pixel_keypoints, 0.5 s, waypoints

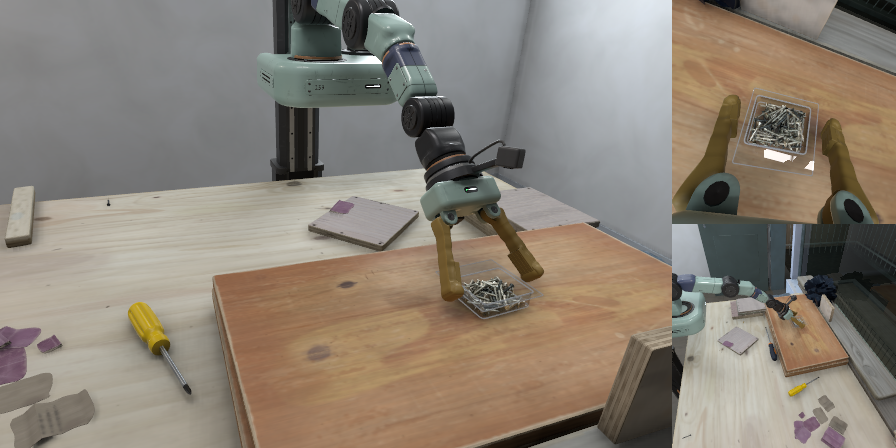R 180 64 529, 27 91 -32, -92 14 -38, 100. Camera 359, 3 -91 -42

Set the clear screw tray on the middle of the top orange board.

R603375524
